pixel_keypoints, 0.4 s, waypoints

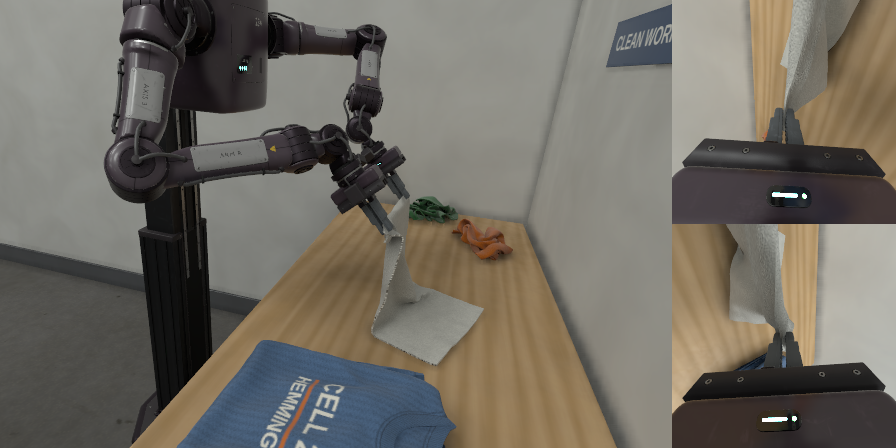R 104 6 863, 57 81 10, 76 -49 -42, 5. L 179 -75 1084, 58 81 10, -76 49 43, 4. Base. Camera 1372, 7 -93 -36

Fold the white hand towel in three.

R497455524524527524531521528 L525418519546477519552472522 B501500500
